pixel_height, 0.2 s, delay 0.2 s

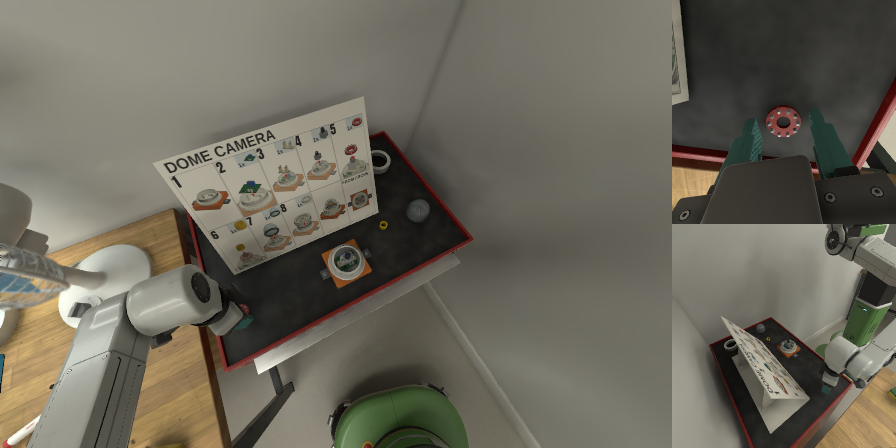R -223 549 44, 0 100 0, 74 0 -68, 50. Base. Head -11 64. Camera 571, 0 90 44, 100 0 0

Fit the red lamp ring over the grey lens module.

R239311014500500500479 E500500
